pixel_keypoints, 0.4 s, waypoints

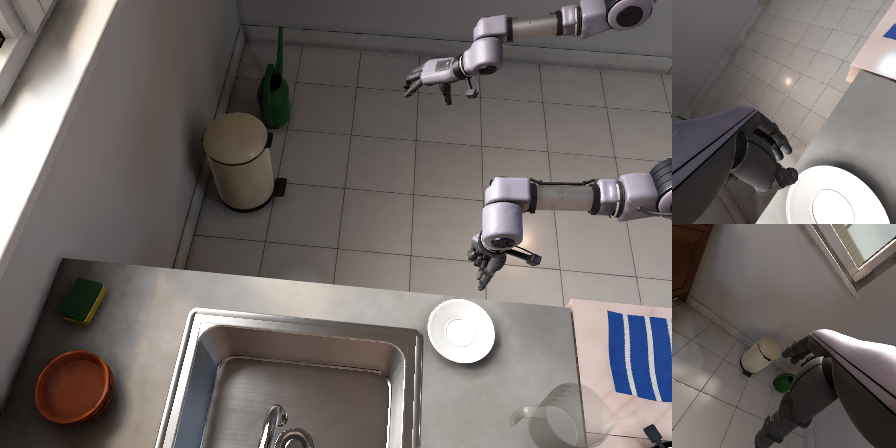R 254 -352 1588, -5 35 93, -97 -26 4, 96, tips 15 -12 123, 26 105 124, 5 106 125, -16 106 122, -40 102 103. L 327 125 1276, -21 82 53, -38 43 -82, 20, tips 15 -30 125, 22 -64 125, 5 -64 125, -11 -40 66, -27 -38 60. Base. Camera 2104, 0 -51 -86

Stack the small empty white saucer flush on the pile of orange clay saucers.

R600269500 L652553543631625533634610537t500501500i500500500m500500500r500500500l500500500 B500500500
